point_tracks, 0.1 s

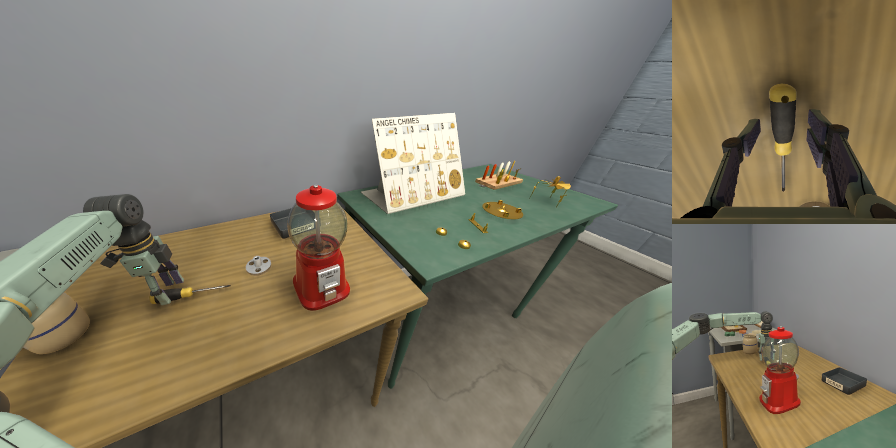R -457 177 612, 4 83 56, -26 -53 81, 60. Base. Camera 521, 0 -84 -55
0: (144.9, 254.7, 0.545)
1: (162.3, 299.5, 0.579)
2: (172.2, 277.2, 0.644)
base: (0.000, 0.000, 0.000)

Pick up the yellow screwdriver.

0: (149.0, 260.1, 0.555)
1: (165.6, 303.9, 0.589)
2: (174.8, 281.5, 0.653)
